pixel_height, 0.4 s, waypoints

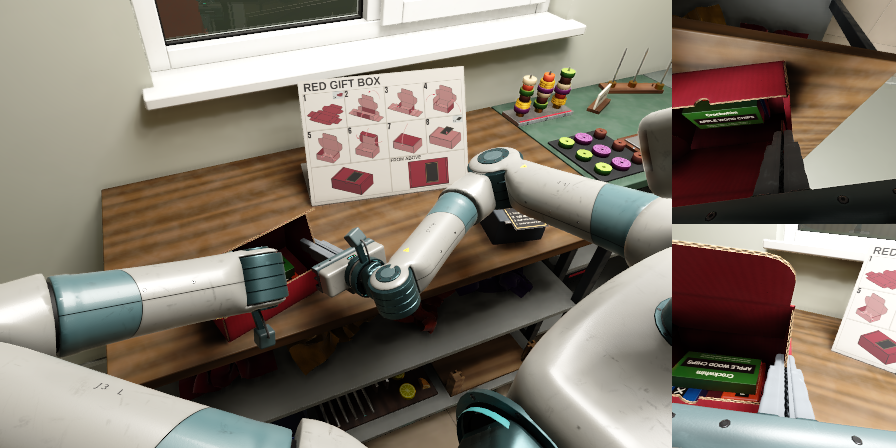R -57 658 673, -57 33 75, 80 2 60, 2. L -215 629 540, -44 70 56, -77 2 -64, 2. Base. Camera 751, 0 67 74, 100 0 0

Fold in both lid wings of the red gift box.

R308244093500500501498 L215288124496500498518 B500500500
